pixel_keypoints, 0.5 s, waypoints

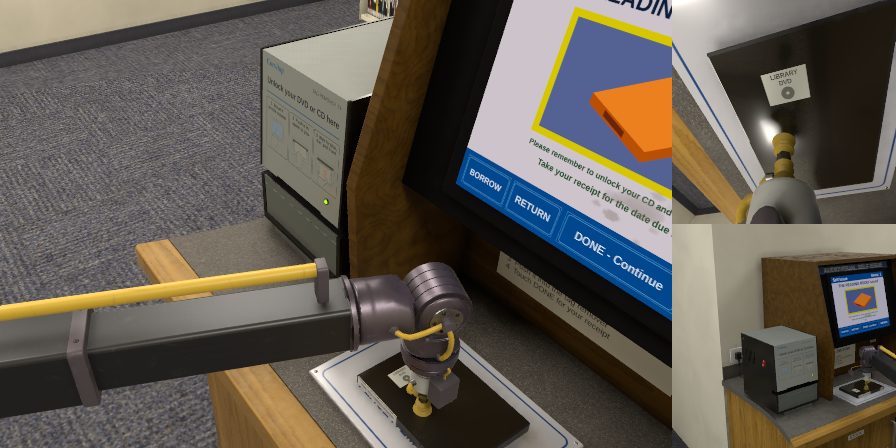R 112 242 846, 0 81 59, 82 -33 46, 40. Camera 711, 0 -81 -59

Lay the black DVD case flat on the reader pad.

R580654473566771480602734476
